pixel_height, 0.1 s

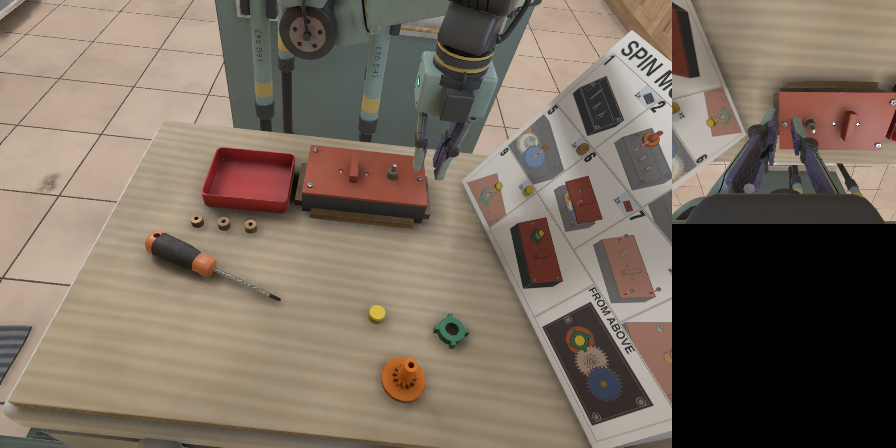R 163 397 448, 1 100 -1, -100 1 8, 18. Base. Camera 516, 5 78 63, 100 -7 0

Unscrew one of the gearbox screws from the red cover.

R423166094501506501500 B500500500
